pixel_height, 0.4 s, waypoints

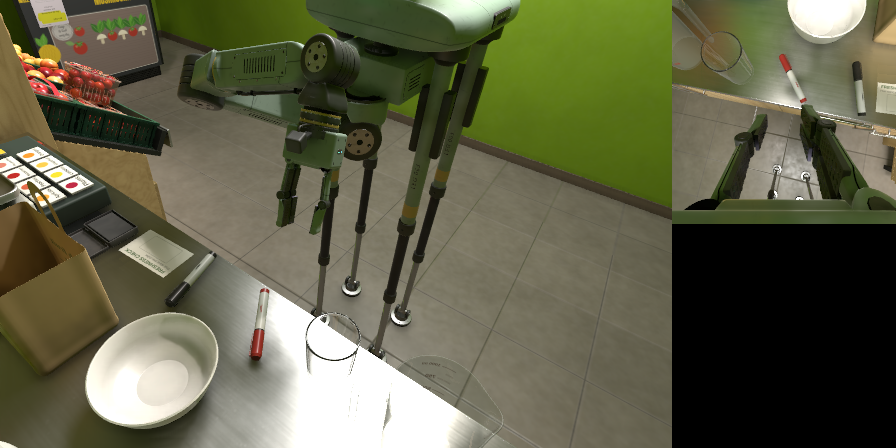R -27 422 507, -14 90 -42, -92 5 40, 42. Camera 580, 5 65 76, 100 -7 0

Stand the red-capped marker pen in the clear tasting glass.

R265263074484451520500
